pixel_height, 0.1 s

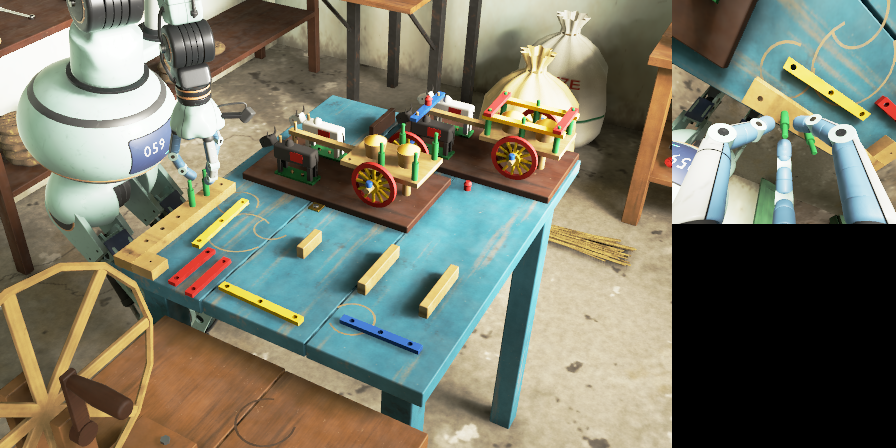R -250 780 1257, 0 100 -1, -44 -1 -90, 25, tips 0 -21 146, 18 10 147, -18 10 147. Base. Camera 849, 0 58 81, 100 1 0

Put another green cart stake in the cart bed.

R203176058500500500501t500499500i500500500m499500500
